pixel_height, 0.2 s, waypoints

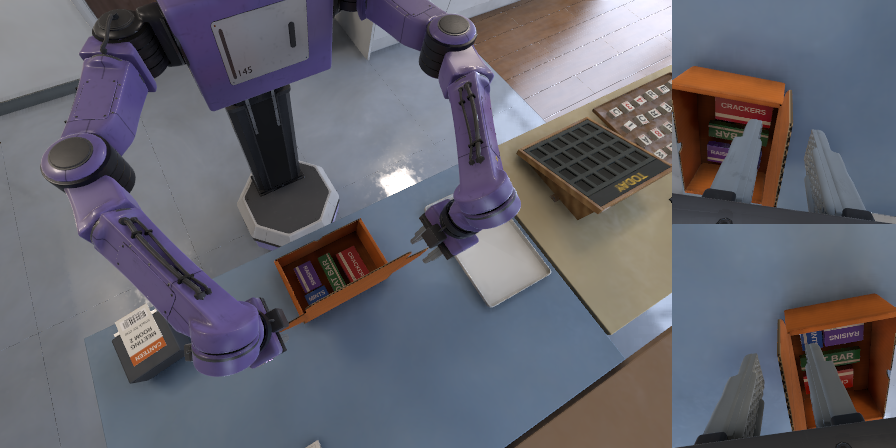R -92 615 35, 14 99 9, -48 -1 88, 36. L 211 614 198, -16 99 -6, 47 2 -88, 37. Base. Camera 835, 3 93 38, 100 -4 0

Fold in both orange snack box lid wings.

R278327201501500501499 L420250201500499500500 B500500500
